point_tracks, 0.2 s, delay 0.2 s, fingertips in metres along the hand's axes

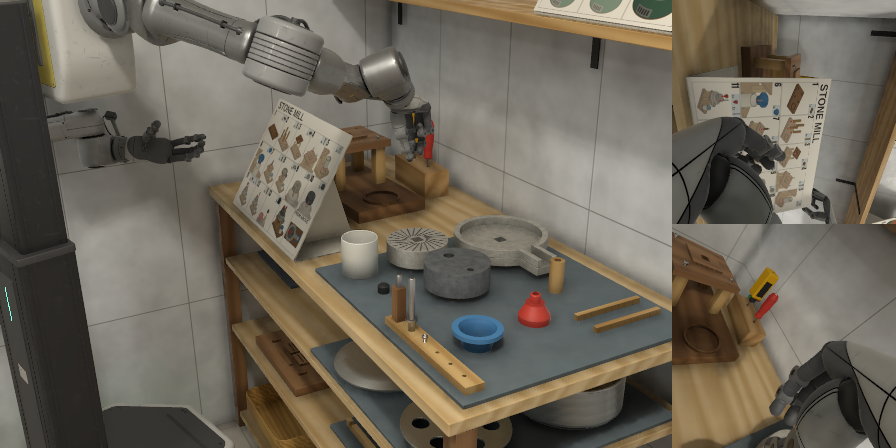R 160 -154 1649, 17 89 42, 43 -45 78, 20, tips 16 32 134, 26 68 135, 6 68 135, -11 43 71. L -374 -220 1871, 68 -28 -67, -73 -29 -62, 104, tips 9 10 133, 25 -112 135, 6 -113 135, -11 -113 131. Base. Camera 1520, -3 -93 -37
0: (403.5, 94.8, 1.598)
1: (407.9, 153.4, 1.633)
2: (414.7, 146.2, 1.664)
3 thumb: (0.016, 0.032, 0.134)
4 index: (0.026, 0.068, 0.135)
5 middle: (0.006, 0.068, 0.135)
6 ring: (-0.011, 0.043, 0.071)
10: (151.5, 148.1, 1.952)
11: (155.3, 120.8, 1.833)
12: (199.7, 139.8, 1.909)
13 thumb: (0.009, 0.010, 0.133)
14 index: (0.025, -0.112, 0.135)
15 middle: (0.006, -0.113, 0.135)
16 ring: (-0.011, -0.113, 0.131)
base: (0.000, 0.000, 0.000)

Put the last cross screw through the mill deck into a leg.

0: (419.5, 105.9, 1.501)
1: (421.2, 167.8, 1.538)
2: (432.8, 160.3, 1.564)
3 thumb: (0.015, 0.032, 0.134)
